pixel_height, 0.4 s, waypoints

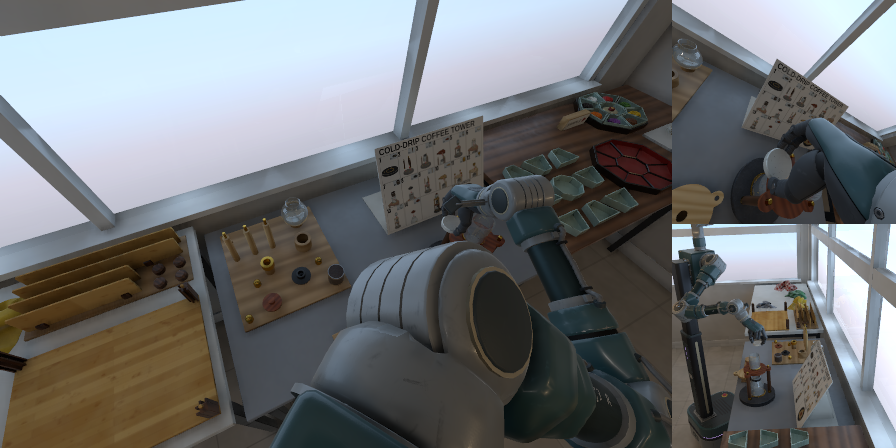R 279 562 433, 0 100 0, -11 0 99, 42, tips 16 17 124, 24 74 125, 6 74 125, -10 43 56, -22 41 51. Base. Head -61 53. Camera 844, 0 80 60, 100 0 0

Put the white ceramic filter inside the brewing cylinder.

R487212287500500499485t501515498i499493498m500493498r500500500l500500500 B500500500 E501500
